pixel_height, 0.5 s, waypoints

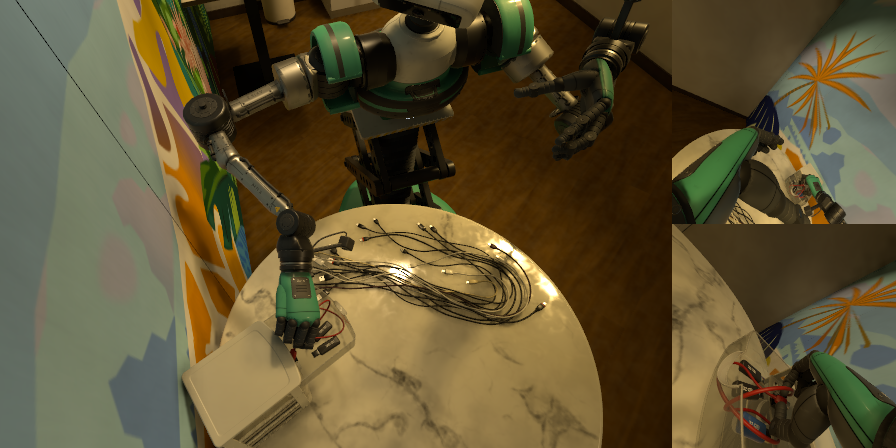R -124 721 232, -28 84 -46, 32 -37 -87, 5, tips 18 27 107, 20 49 108, 7 44 67, -10 42 60, -21 40 54. L 287 427 481, -95 21 -25, -26 -5 96, 96, tips 15 12 123, 21 -106 124, 4 -106 125, -13 -107 122, -28 -104 102. Camera 859, -6 82 57, 100 7 0

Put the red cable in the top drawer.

R297342138500500500499t500505499i499510499m500500505r500500502l500499504 L540115432
